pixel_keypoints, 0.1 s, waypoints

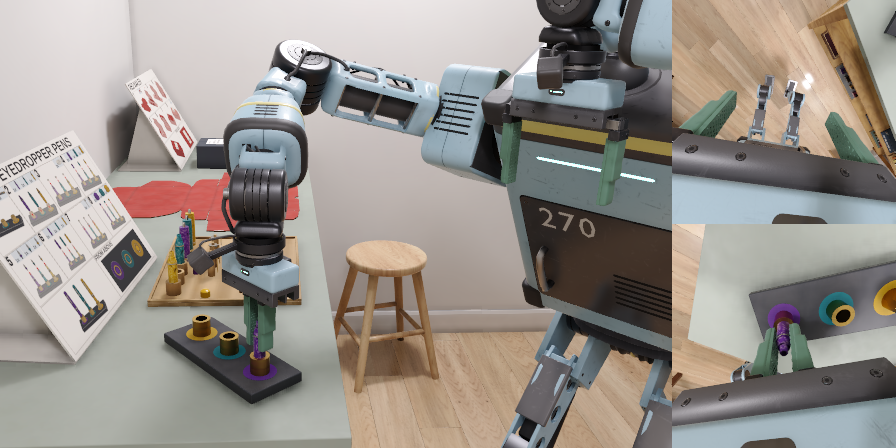R -106 159 941, -3 95 32, -70 -25 67, 16. L 254 -48 783, -2 95 32, -71 -24 66, 110. Base. Camera 526, 2 -95 -32

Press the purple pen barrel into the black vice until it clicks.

R422549500434677496414660504 L730281500 B500500500
